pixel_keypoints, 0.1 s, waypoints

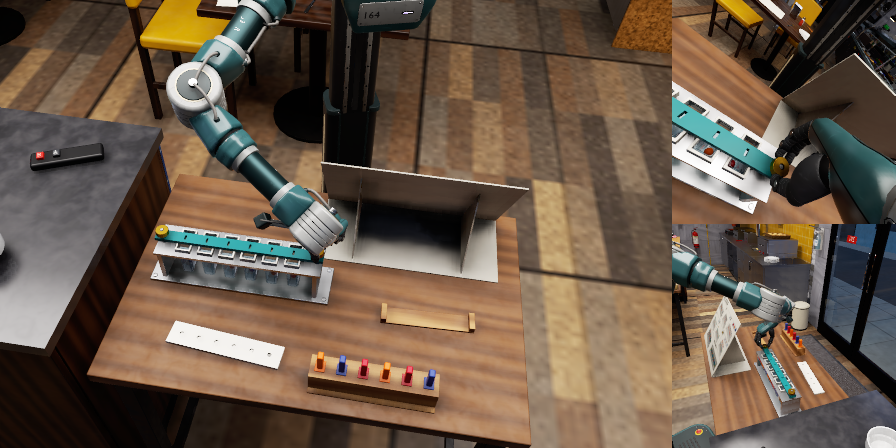R -38 56 1242, -4 66 75, 18 -74 65, 20, tips 15 30 124, 23 65 125, 6 64 124, -10 42 57, -22 41 52. Base. Camera 1099, 4 -66 -75

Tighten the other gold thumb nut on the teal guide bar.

R482480501476541507486533495t502520493i499491497m499491496r500501499l500501499 B500500500
